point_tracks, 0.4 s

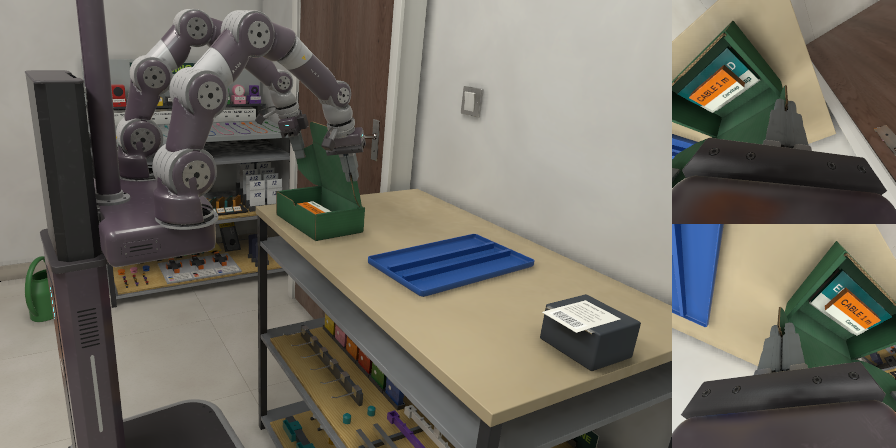R 42 -128 1442, 21 83 51, -95 6 29, 6. L -107 -213 1660, 24 86 46, 20 -51 84, 3. Base. Camera 544, 4 -94 -34
0: (341.9, 132.2, 1.381)
1: (355.9, 173.8, 1.439)
2: (346.3, 174.6, 1.446)
10: (288.5, 115.0, 1.605)
11: (300.5, 151.0, 1.670)
12: (298.6, 154.0, 1.651)
base: (0.000, 0.000, 0.000)

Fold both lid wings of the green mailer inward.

0: (332.8, 133.9, 1.390)
1: (348.0, 175.4, 1.444)
2: (340.1, 174.6, 1.459)
10: (287.1, 118.5, 1.586)
11: (298.3, 154.4, 1.655)
12: (299.4, 157.2, 1.634)
